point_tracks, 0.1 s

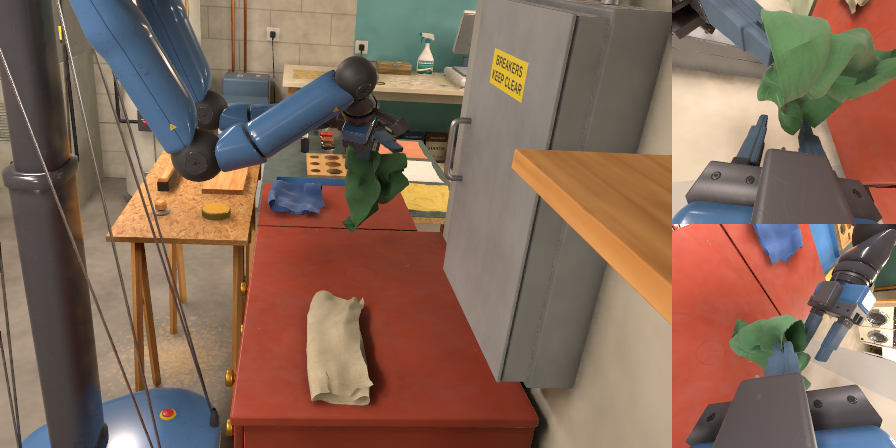R 59 -149 1277, 11 50 86, 33 -83 45, 2. L 125 -145 1352, 53 58 -62, -20 80 57, 46. Base. Camera 1530, 6 -91 -40
0: (359.2, 114.6, 1.174)
1: (361.6, 156.2, 1.272)
2: (364.9, 147.8, 1.282)
10: (360.8, 131.9, 1.427)
11: (387.4, 170.5, 1.371)
12: (394.8, 145.2, 1.334)
base: (0.000, 0.000, 0.000)

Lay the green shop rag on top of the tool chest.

0: (359.1, 114.5, 1.174)
1: (361.7, 155.6, 1.273)
2: (364.6, 148.2, 1.282)
10: (361.4, 132.2, 1.425)
11: (388.1, 170.9, 1.369)
12: (395.5, 145.6, 1.332)
